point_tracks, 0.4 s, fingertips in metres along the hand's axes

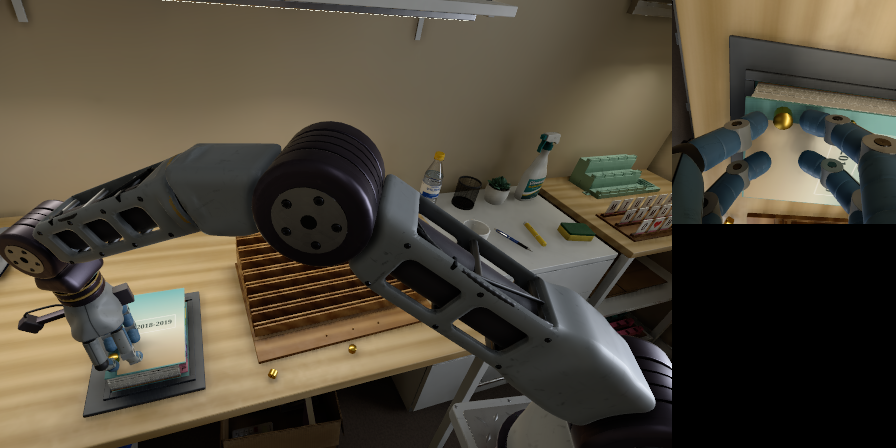R -360 213 642, 2 77 64, -47 -55 69, 23, tips 18 -19 146, 18 20 146, -18 19 146, -18 -19 147. Base. Camera 1458, 10 -81 -58
0: (91.5, 303.6, 0.566)
1: (122.9, 359.2, 0.627)
2: (120.8, 339.1, 0.657)
3 thumb: (0.018, -0.019, 0.146)
4 index: (0.018, 0.020, 0.146)
5 middle: (-0.018, 0.019, 0.146)
6 ring: (-0.018, -0.019, 0.147)
base: (0.000, 0.000, 0.000)

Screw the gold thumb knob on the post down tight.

0: (91.1, 302.7, 0.567)
1: (128.8, 346.3, 0.647)
2: (105.0, 341.4, 0.650)
3 thumb: (0.018, -0.020, 0.147)
5 middle: (-0.018, 0.019, 0.147)
6 ring: (-0.018, -0.018, 0.147)
